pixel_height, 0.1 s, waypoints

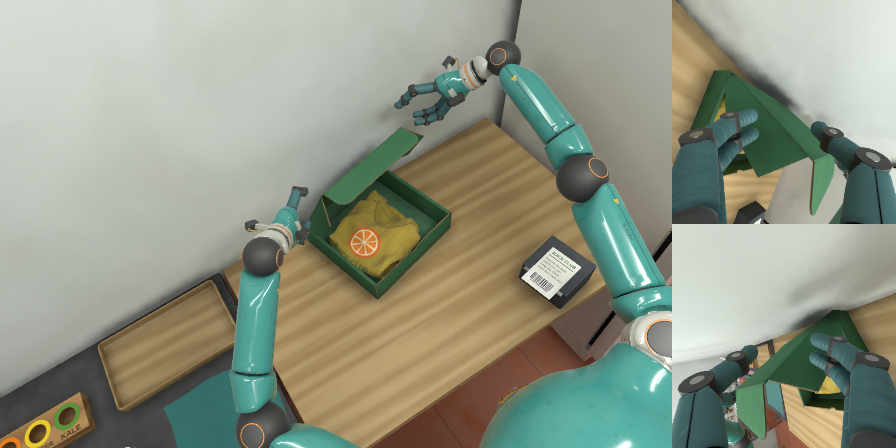R 47 896 889, -83 56 3, 55 82 16, 58, tips 0 -38 146, 12 37 147, -12 37 147. L -207 915 647, 17 56 81, 20 -83 53, 58, tips 0 39 145, 12 -37 147, -12 -36 147. Base. Camera 1189, -12 83 54, 99 15 0

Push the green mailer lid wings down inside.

R407113283500500500499t500500500i500500500m500500500 L303208275500499500501t500500500i500500500m500500500 B500500500
